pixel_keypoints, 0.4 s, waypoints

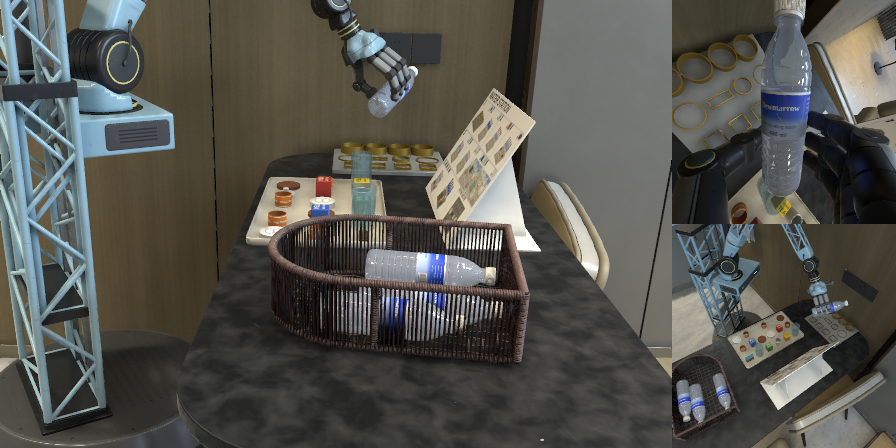R 136 -347 1902, 53 78 32, 69 -19 -70, 49, tips 0 -38 175, 30 35 178, 0 35 178, -30 35 178. Base. Camera 523, 2 -94 -33

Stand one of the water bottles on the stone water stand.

R531281525555319536570311541t500524493i500487497m500487497r500486497 B500500500
